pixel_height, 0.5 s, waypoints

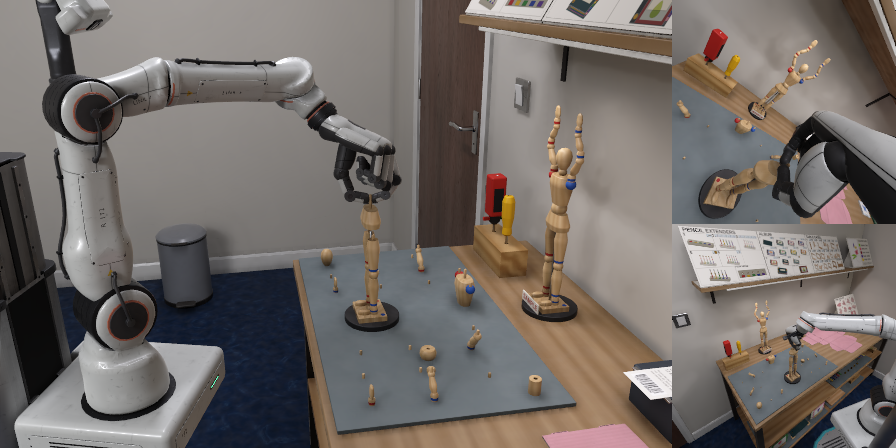R 60 424 1229, 6 98 -19, 99 -8 -10, 0, tips 25 55 154, 27 76 156, 10 64 89, -14 61 80, -32 60 72. Camera 697, -1 35 94, 100 3 0

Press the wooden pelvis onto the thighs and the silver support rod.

R370207267501500499501t501503499i500496498m500501499r500500500l501500500
